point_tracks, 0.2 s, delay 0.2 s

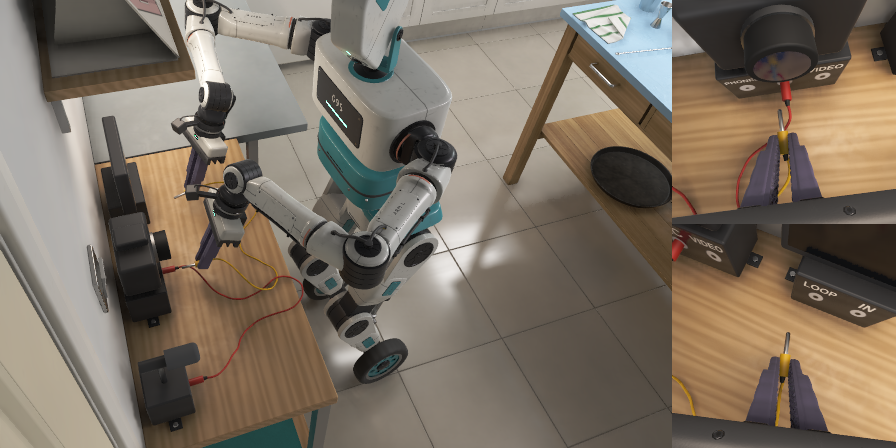R -354 -92 1483, -35 73 59, -57 -66 49, 12. L -297 81 1351, -44 68 59, -35 -74 58, 12. Base. Camera 2061, 8 -63 -77
0: (201.6, 146.1, 1.412)
1: (193.9, 189.7, 1.475)
2: (187.9, 181.3, 1.491)
10: (219.4, 222.9, 1.279)
11: (200.4, 253.7, 1.360)
12: (203.6, 264.7, 1.341)
base: (0.000, 0.000, 0.000)

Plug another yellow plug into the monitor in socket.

0: (182.1, 136.3, 1.437)
1: (171.0, 175.9, 1.505)
2: (169.2, 170.4, 1.516)
10: (203.8, 207.9, 1.310)
11: (186.9, 240.2, 1.389)
12: (188.7, 247.1, 1.377)
